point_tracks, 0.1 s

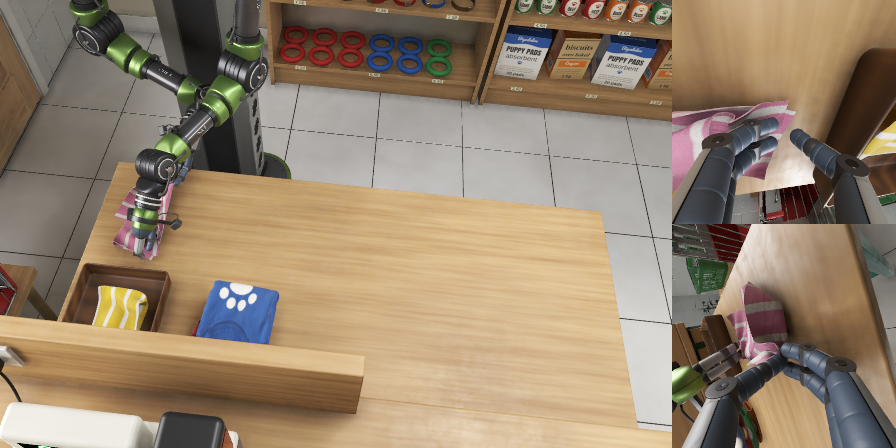R -440 -119 1647, -34 92 21, 27 -11 96, 0, tips 0 -5 142, 12 5 145, -12 5 145. L -485 64 1541, -26 68 69, -8 70 -71, 12, tips 0 15 145, 12 -14 147, -12 -14 146. Base. Camera 1356, 4 -56 -83
0: (184.0, 136.6, 1.623)
1: (169.1, 179.0, 1.638)
2: (173.0, 178.7, 1.657)
3: (0.000, -0.005, 0.142)
4: (0.012, 0.005, 0.145)
5: (-0.012, 0.005, 0.145)
10: (144.4, 215.9, 1.458)
11: (140.2, 253.2, 1.529)
12: (144.0, 244.0, 1.552)
13: (0.000, 0.015, 0.145)
14: (0.012, -0.014, 0.147)
15: (-0.012, -0.014, 0.146)
base: (0.000, 0.000, 0.000)

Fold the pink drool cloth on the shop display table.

0: (184.5, 136.3, 1.623)
1: (169.5, 178.7, 1.638)
2: (173.4, 178.4, 1.657)
3: (0.000, -0.004, 0.141)
4: (0.012, 0.004, 0.144)
5: (-0.012, 0.004, 0.144)
10: (144.5, 216.2, 1.459)
11: (140.1, 253.7, 1.529)
12: (144.2, 243.9, 1.554)
14: (0.012, -0.017, 0.149)
